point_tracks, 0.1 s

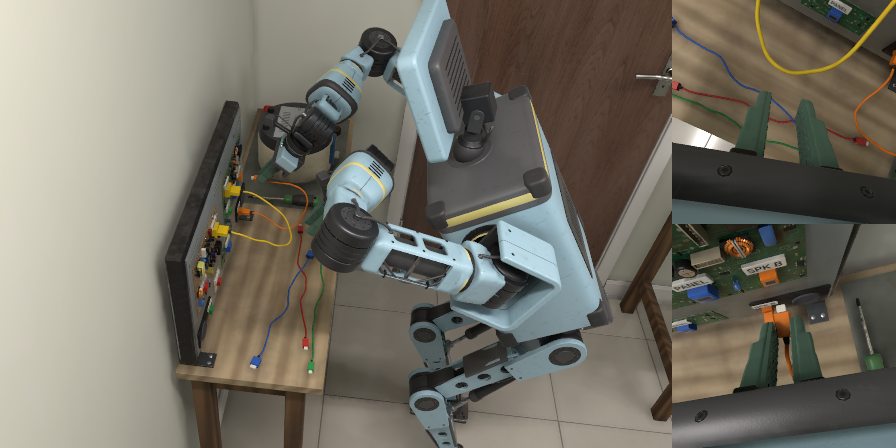R -183 -122 1664, -66 51 55, 9 -67 74, 13. L -56 3 1523, -65 62 45, -17 -69 71, 24. Base. Camera 1248, 7 -73 -68
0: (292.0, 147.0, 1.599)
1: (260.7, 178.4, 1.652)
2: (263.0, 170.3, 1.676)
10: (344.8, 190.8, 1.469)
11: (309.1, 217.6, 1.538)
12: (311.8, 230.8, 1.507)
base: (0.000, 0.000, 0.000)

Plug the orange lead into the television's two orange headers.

0: (291.0, 149.7, 1.593)
1: (260.0, 179.6, 1.651)
2: (261.4, 174.6, 1.665)
10: (347.1, 191.7, 1.464)
11: (311.3, 218.9, 1.533)
12: (314.1, 232.1, 1.502)
